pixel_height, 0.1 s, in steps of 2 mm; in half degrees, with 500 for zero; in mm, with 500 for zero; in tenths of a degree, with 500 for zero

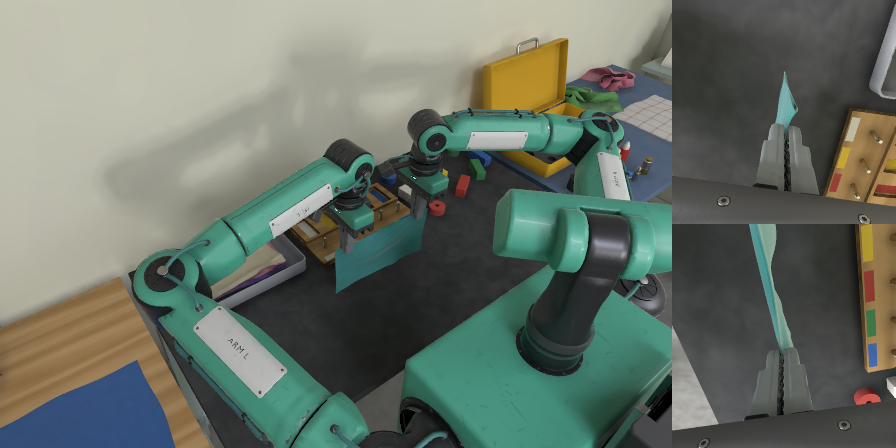R 182 710 860, -1 100 1, -56 -2 83, 2. L 22 710 750, 0 100 1, -56 -1 83, 2. Base. Camera 1748, 0 65 76, 100 0 0

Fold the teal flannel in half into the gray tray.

R400216519500499501498 L328250520500500500498 B500500500
